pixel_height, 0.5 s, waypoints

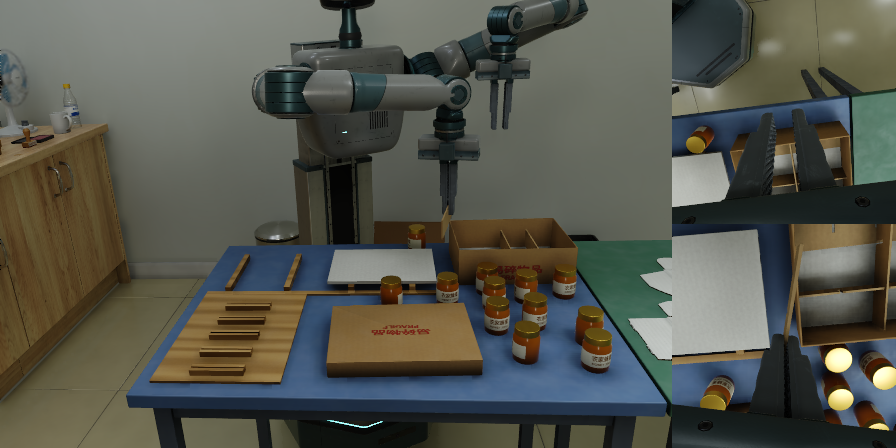R 232 432 1238, 0 100 0, 95 0 -31, 2. L 416 303 1518, -1 100 1, 100 1 -8, 18. Base. Camera 603, -2 35 94, 100 5 0

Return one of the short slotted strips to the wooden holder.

R369237154500560500498 L498123301 B500500500
